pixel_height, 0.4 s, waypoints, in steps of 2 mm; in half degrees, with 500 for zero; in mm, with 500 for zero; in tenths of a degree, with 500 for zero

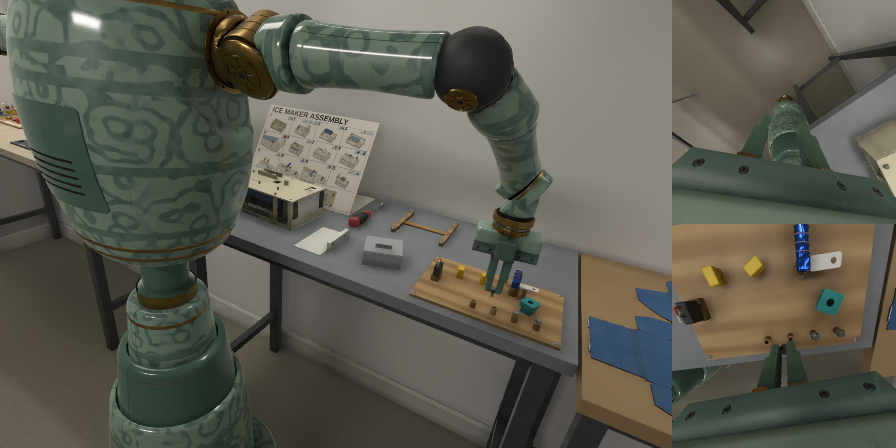R 340 402 637, 1 100 0, 91 -1 -42, 9. L -547 308 1149, 0 100 0, 99 0 12, 38. Base. Camera 1332, 3 42 91, 100 -7 0

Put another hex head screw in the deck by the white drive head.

R452250485500415501492 L144143512 B500500500
